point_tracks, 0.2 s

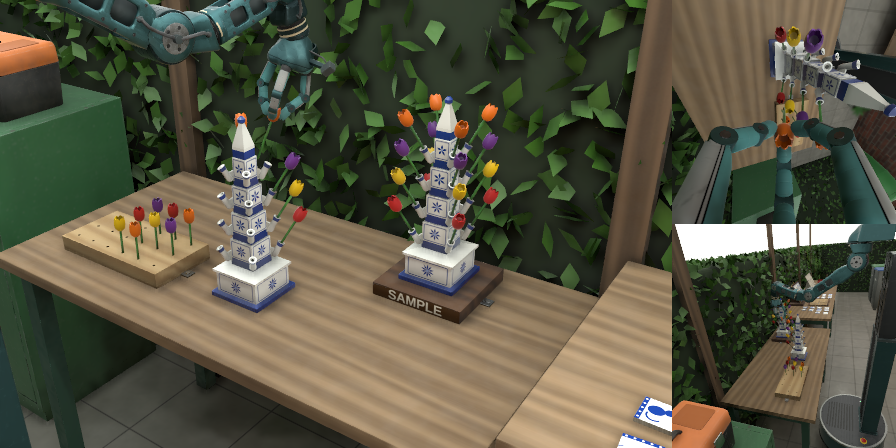R -124 -228 1530, -33 90 28, -86 -16 -49, 19, tips 0 -18 152, 16 9 152, -15 9 152. Base. Camera 836, -1 -89 -45
0: (292.2, 52.8, 1.496)
1: (282.3, 112.3, 1.539)
2: (265.0, 107.9, 1.520)
3: (0.000, -0.018, 0.152)
4: (0.016, 0.009, 0.152)
5: (-0.015, 0.009, 0.152)
base: (0.000, 0.000, 0.000)

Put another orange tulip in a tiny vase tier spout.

0: (312.0, 46.6, 1.442)
1: (294.2, 106.6, 1.481)
2: (283.0, 102.7, 1.471)
3: (0.000, -0.011, 0.148)
4: (0.007, 0.003, 0.147)
5: (-0.005, 0.003, 0.147)
